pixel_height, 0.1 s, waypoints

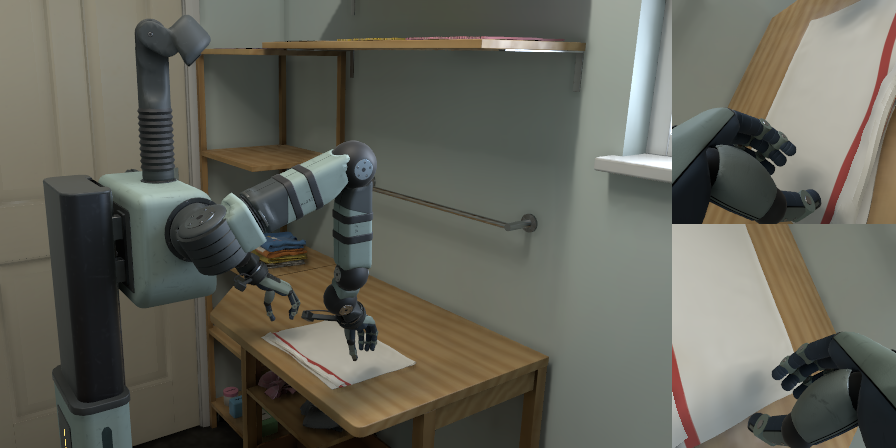R 61 654 1372, 9 99 6, 42 -9 90, 34, tips 13 16 104, 18 63 106, 3 63 105, -11 63 102. L -130 651 1565, 8 100 4, -99 9 -14, 35, tips 13 -15 105, 18 -63 105, 3 -63 105, -10 -63 102. Base. Camera 726, 0 25 97, 100 -1 0

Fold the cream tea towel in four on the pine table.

R369346075498493501491t500505499i500498499m500500500r500500500 L286316080500507502497t500497500i500501500m500501500r500500500 B500500500
